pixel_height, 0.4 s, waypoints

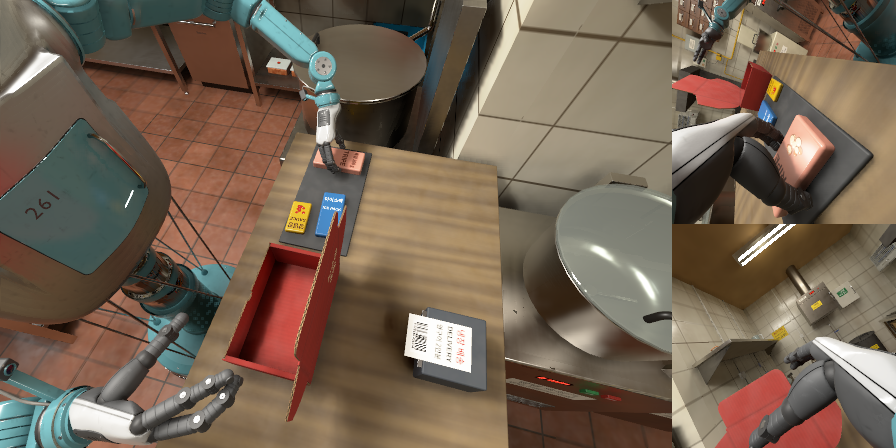R -161 376 57, 66 7 75, 73 -32 -61, 96, tips 15 -12 123, 21 106 124, 4 106 125. L 3 621 596, 40 91 -11, 24 1 97, 76, tips 15 -2 125, 21 -92 126, 4 -93 125. Camera 649, 0 85 52, 100 1 0

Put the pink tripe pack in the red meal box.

R199348273500500500500 L337156028500500500477t500495500i500505500m500506500
